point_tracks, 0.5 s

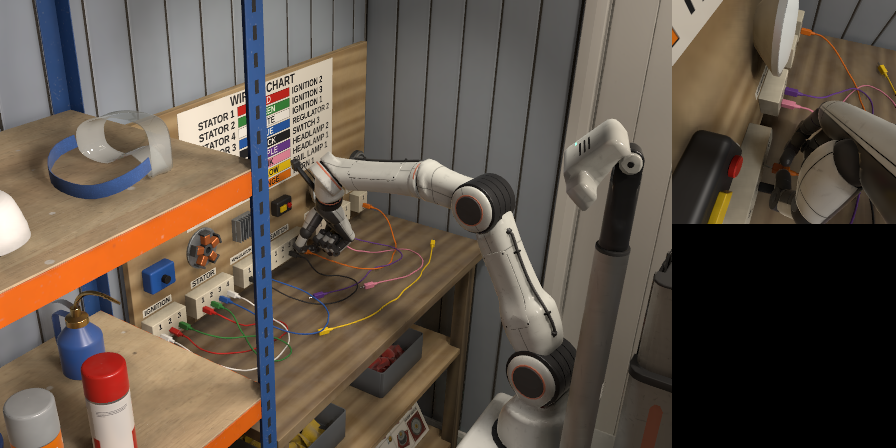R -80 77 2001, -53 77 34, 60 6 80, 0, tips 24 52 154, 27 79 157, 9 64 89, -14 61 79, -31 59 72. Base. Camera 1011, 1 -89 -45
0: (328.4, 216.6, 1.960)
1: (301.3, 252.6, 1.993)
2: (306.2, 252.8, 2.009)
3: (0.024, 0.052, 0.154)
4: (0.027, 0.079, 0.157)
5: (0.009, 0.064, 0.089)
6: (-0.014, 0.061, 0.079)
7: (-0.031, 0.059, 0.072)
base: (0.000, 0.000, 0.000)

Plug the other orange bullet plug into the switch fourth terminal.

0: (327.2, 216.3, 1.961)
1: (300.1, 252.2, 1.995)
2: (305.0, 252.4, 2.011)
3: (0.029, 0.072, 0.144)
4: (0.030, 0.059, 0.144)
7: (-0.030, 0.059, 0.073)
